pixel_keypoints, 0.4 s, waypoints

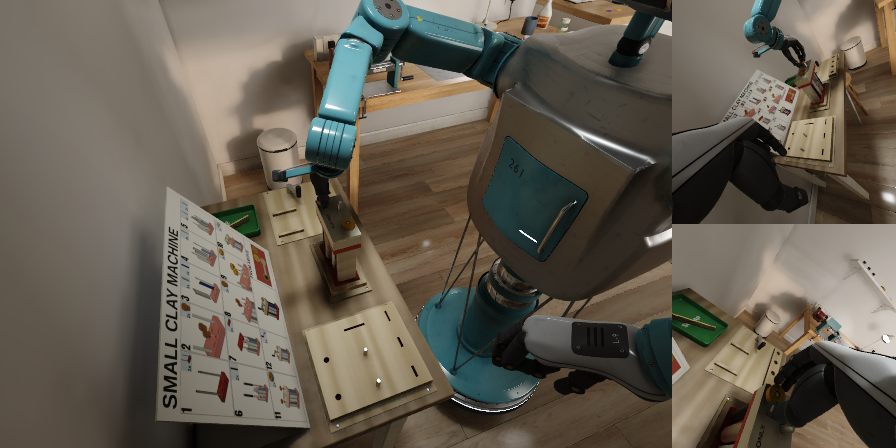R -28 -60 704, 3 68 73, -10 -72 68, 25, tips 15 26 125, 24 66 125, 7 66 126. L 233 176 395, 3 69 72, 90 30 -32, 35, tips 15 -12 125, 15 -81 126, 7 -43 74. Base. Camera 667, -3 -69 -72

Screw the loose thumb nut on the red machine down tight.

R483382495498460502474448489t501494500i500507500m500508499 L744647501720734499666701502t500500500i500500500m500500500 B500500500
